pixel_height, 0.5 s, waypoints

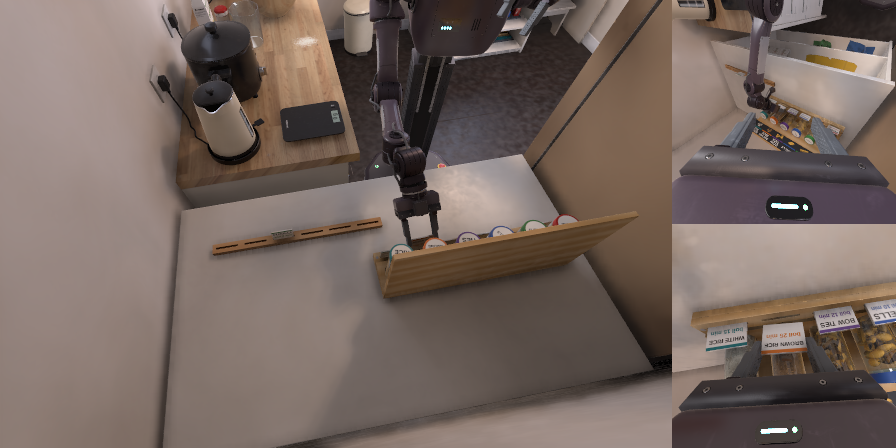R 199 783 396, 20 70 -68, 98 -9 19, 61. L 412 450 807, -47 76 -45, 84 54 5, 80. Base. Camera 862, -4 87 50, 100 4 0

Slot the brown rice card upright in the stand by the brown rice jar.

R421239073500500500496 L514020413501501499500 B501500500
